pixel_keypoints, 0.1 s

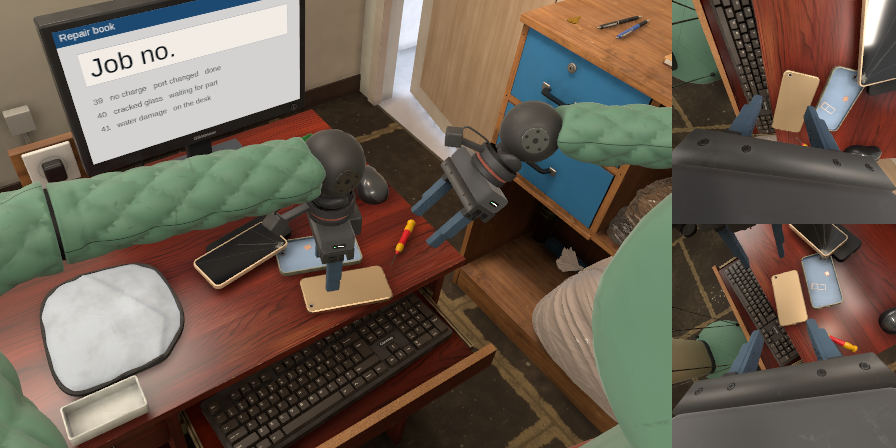R 146 0 951, -65 63 42, -24 -70 68, 61. L -14 66 934, -4 70 71, -25 -70 67, 60. Base. Camera 824, 4 -70 -71

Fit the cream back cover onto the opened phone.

R649417495600521495583468495 L471485449465542454476601451 B500500500
